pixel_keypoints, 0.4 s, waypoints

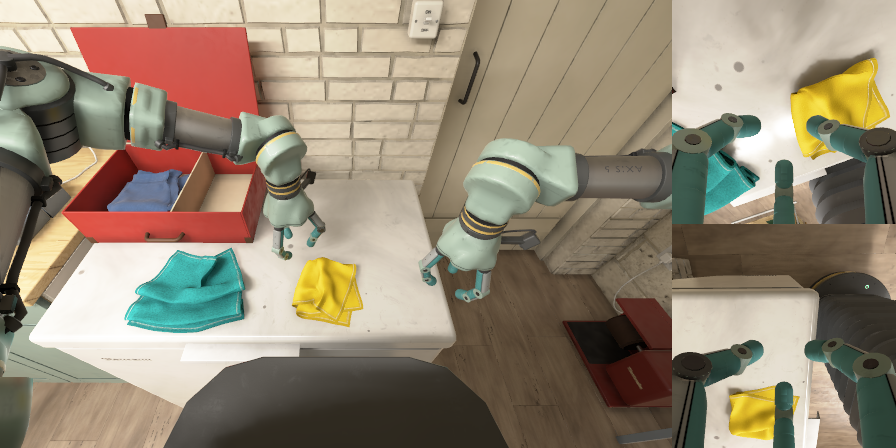R 207 101 528, 0 67 74, -51 64 -58, 43, tips 0 -29 147, 25 15 147, -25 15 147. L -88 41 624, 2 68 73, 100 -7 4, 47, tips 0 31 147, 27 -16 146, -27 -16 147. Base. Head 0 48. Camera 600, 0 -67 -75

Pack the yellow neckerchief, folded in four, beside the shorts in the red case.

R634519500616564497606598503t500500500i500500500m500500500 L465485514485550498456534533t500501500i500500500m500500500 B500500500
